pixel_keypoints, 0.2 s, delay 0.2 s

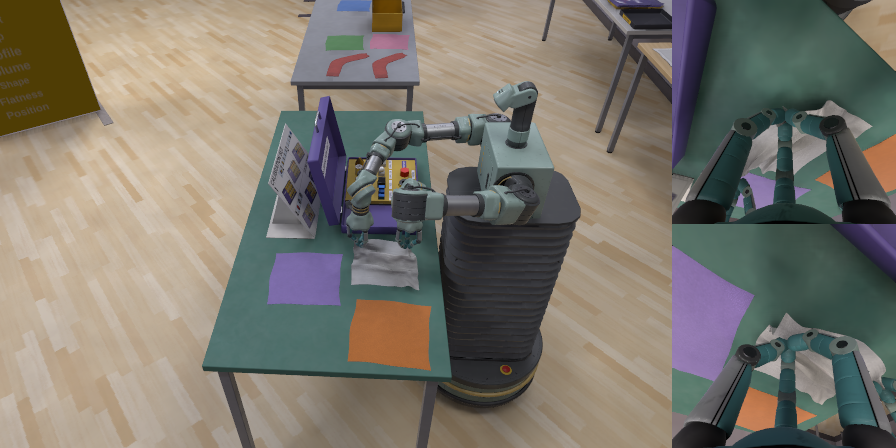R 84 69 1869, 0 77 64, 100 5 -5, 0, tips 0 0 146, 11 7 138, -3 8 148. L 258 73 1864, 1 76 65, 84 34 -41, 1, tips 0 10 146, 6 -2 148, -8 -3 146. Base. Camera 1354, -4 -75 -66

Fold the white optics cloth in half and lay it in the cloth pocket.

R519474483513512485527512484t500528477i487493492m536473463 L571477483577520479562511488t500472481i464520463m536519468 B500500500
